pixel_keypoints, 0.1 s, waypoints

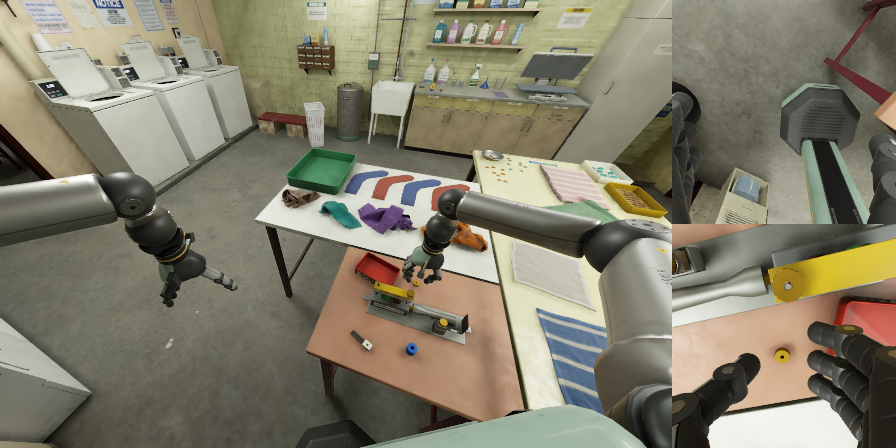R 283 180 765, 0 73 69, -89 -32 33, 35, tips 0 -27 145, 23 26 146, 0 25 146, -23 25 147. L -351 174 588, 0 73 68, 99 -11 12, 126, tips 0 76 145, 23 -74 147, 0 -74 147, -23 -74 147. Base. Camera 1662, 0 -73 -69

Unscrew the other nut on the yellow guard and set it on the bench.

R589549474586594460572571492t500500500i500500500m500500500r500500500 L345555500395591500337603501 B500500500
